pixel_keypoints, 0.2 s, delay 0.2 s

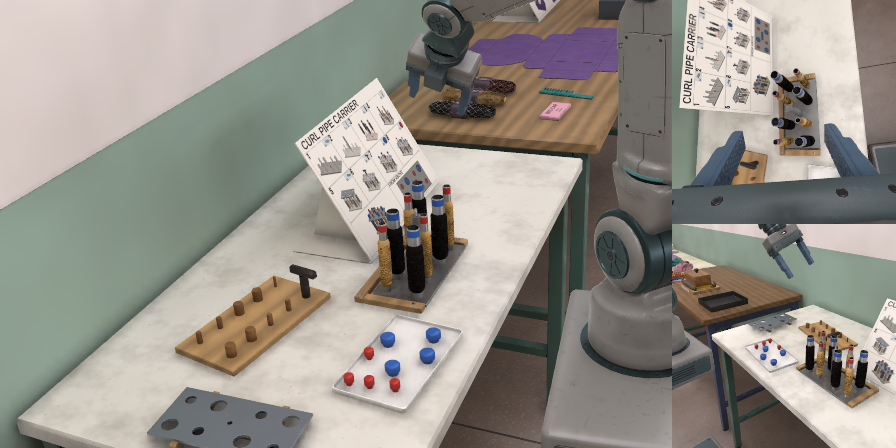R 175 -216 1449, 2 47 88, 90 38 -22, 78. Base. Camera 906, -10 -88 -46

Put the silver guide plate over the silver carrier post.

R566292457534321464585362469 B500500500
